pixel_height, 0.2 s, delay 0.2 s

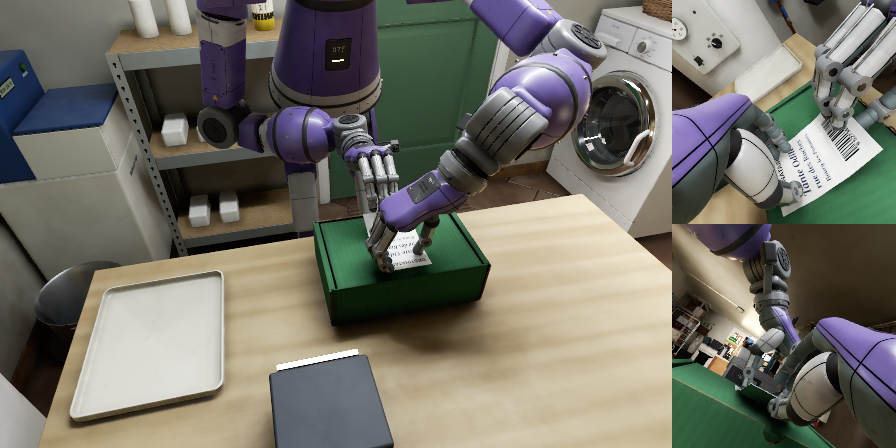R 74 408 527, 16 53 -83, 7 -85 -52, 17, tips 15 31 124, 21 63 125, 4 63 126, -13 63 122. L 88 425 443, 0 100 1, 98 0 20, 35, tips 16 -23 124, 21 -73 125, 4 -73 124, -12 -75 122. Base. Camera 519, -2 64 77, 100 2 0

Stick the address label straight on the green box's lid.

R387205111501500500499t500500500i500500500m500500500r500499500 L403251090501500499503t499503500i500500501m500499501r500500500 B500500500
